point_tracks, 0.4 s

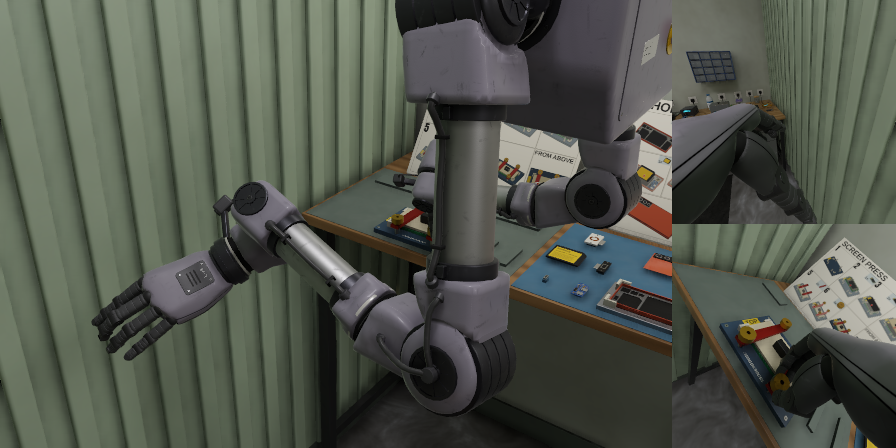R 204 10 1514, 1 88 47, 21 -46 86, 18, tips 13 30 124, 22 64 125, 5 62 125, -12 43 55, -28 40 51. L -263 125 982, -57 59 56, 63 -12 77, 96, tips 15 12 123, 26 -105 124, 5 -106 125, -16 -106 122, -40 -102 103. Base. Camera 1630, -1 -88 -47
0: (436.4, 175.2, 1.458)
1: (432.1, 232.2, 1.498)
2: (433.9, 223.7, 1.531)
3: (0.013, 0.030, 0.124)
4: (0.022, 0.064, 0.125)
5: (0.005, 0.062, 0.125)
6: (-0.012, 0.043, 0.055)
7: (-0.028, 0.040, 0.051)
10: (180.8, 265.8, 0.914)
11: (174.9, 306.8, 1.027)
12: (102.8, 325.4, 0.938)
13: (0.015, 0.012, 0.123)
14: (0.026, -0.105, 0.124)
15: (0.005, -0.106, 0.125)
16: (-0.016, -0.106, 0.122)
17: (-0.040, -0.102, 0.103)
base: (0.000, 0.000, 0.000)

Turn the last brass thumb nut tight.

0: (435.6, 175.2, 1.458)
1: (431.4, 230.3, 1.505)
2: (433.2, 225.3, 1.525)
3: (0.024, 0.059, 0.113)
4: (0.021, 0.049, 0.120)
5: (0.005, 0.048, 0.118)
7: (-0.027, 0.040, 0.051)
10: (180.4, 265.6, 0.914)
11: (174.4, 306.6, 1.027)
12: (102.3, 325.1, 0.938)
